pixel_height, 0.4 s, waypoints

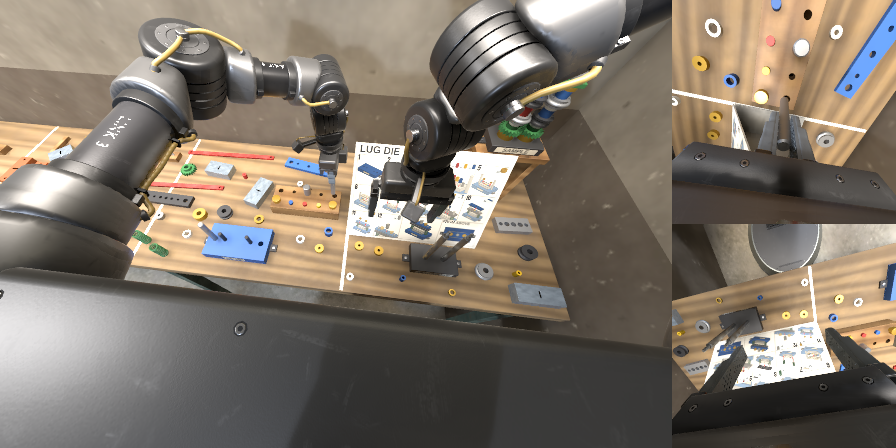R 134 403 246, 0 100 0, -99 0 12, 110. L -11 552 468, 4 100 0, 12 0 99, 15. Base. Camera 701, 0 88 48, 100 0 0

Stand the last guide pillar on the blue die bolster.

R400212298500500500500 L308181186500500500485
